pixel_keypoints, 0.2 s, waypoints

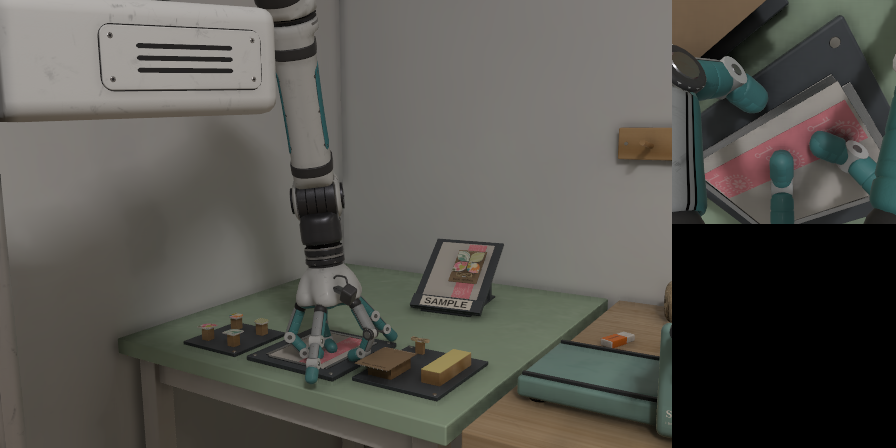R 2 209 1136, 12 99 11, -80 3 60, 41, tips 0 -30 133, 109 -35 133, 15 23 129, -18 22 130, -106 -35 135. Base. Camera 404, -2 -99 -17

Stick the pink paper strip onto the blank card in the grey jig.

R483592487510709484476703487t500499500i501500499m503502503r500503502l498499498 B499499500
